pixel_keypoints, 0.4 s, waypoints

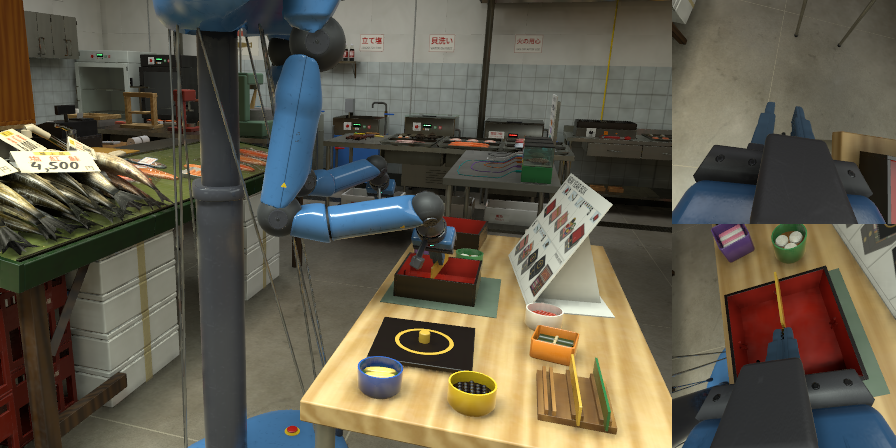R 255 85 1432, 26 52 81, 92 12 -37, 3. L 176 -76 2078, 20 50 84, 95 10 -29, 27. Base. Camera 1345, 2 -97 -25

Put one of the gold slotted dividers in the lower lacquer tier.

R599518500598554500604555503 L543439500 B500500500
